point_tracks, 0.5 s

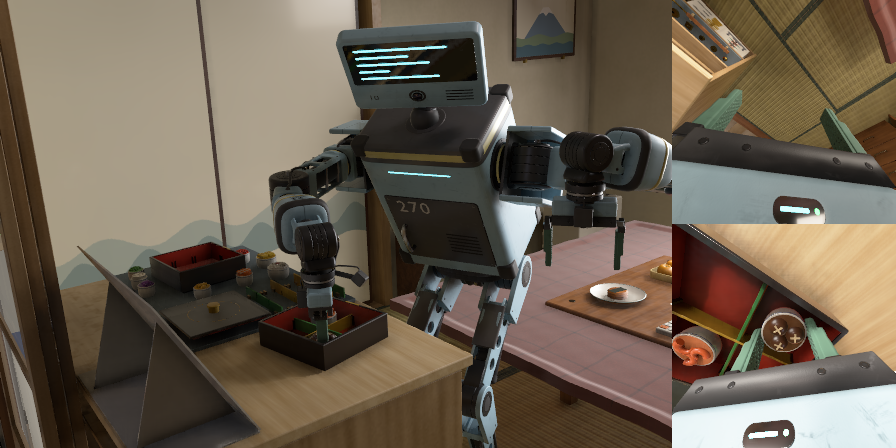R -26 234 1353, 7 96 27, 3 27 -96, 57. L 465 70 1261, 6 96 26, 93 4 -37, 110. Base. Camera 613, -6 -96 -26
0: (318.1, 282.9, 1.320)
1: (322.2, 330.2, 1.390)
2: (322.6, 346.9, 1.316)
10: (583.4, 198.0, 1.230)
11: (618.6, 261.9, 1.237)
12: (545.3, 258.0, 1.284)
base: (0.000, 0.000, 0.000)

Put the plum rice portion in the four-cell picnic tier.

0: (317.7, 278.3, 1.317)
1: (321.9, 324.3, 1.394)
2: (322.3, 344.0, 1.306)
10: (583.4, 198.0, 1.230)
11: (618.7, 261.9, 1.237)
12: (545.4, 258.0, 1.284)
